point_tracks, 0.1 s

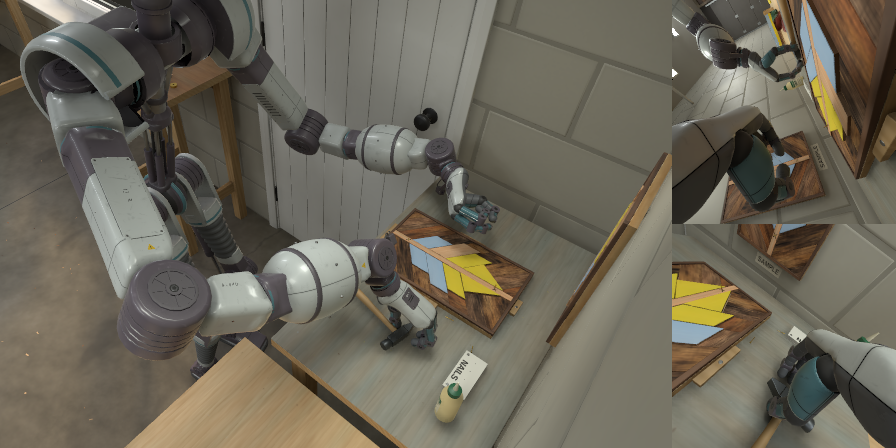R 170 252 1168, -5 66 75, 85 43 -32, 37, tips 29 27 153, 33 86 154, 8 84 154. L 402 0 1253, 80 52 -29, 56 -48 68, 6, tips 24 -39 133, 26 -77 135, 9 -54 92. Base. Camera 1897, 3 -69 -73
0: (415.9, 302.7, 1.077)
1: (396.3, 324.0, 1.177)
2: (418.0, 336.1, 1.159)
3: (0.029, 0.027, 0.153)
4: (0.033, 0.086, 0.154)
5: (0.008, 0.084, 0.154)
10: (452.7, 198.9, 1.288)
11: (495.7, 220.5, 1.262)
12: (492.3, 225.4, 1.245)
13: (0.024, -0.039, 0.133)
14: (0.026, -0.077, 0.135)
15: (0.009, -0.054, 0.092)
base: (0.000, 0.000, 0.000)

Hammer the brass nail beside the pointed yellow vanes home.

0: (415.8, 302.8, 1.077)
1: (393.7, 322.7, 1.179)
2: (420.5, 337.6, 1.156)
3: (0.013, 0.018, 0.151)
4: (0.033, 0.090, 0.154)
5: (0.008, 0.089, 0.154)
10: (452.7, 198.8, 1.288)
11: (495.8, 220.3, 1.262)
12: (492.4, 225.3, 1.244)
13: (0.025, -0.039, 0.133)
15: (0.009, -0.054, 0.093)
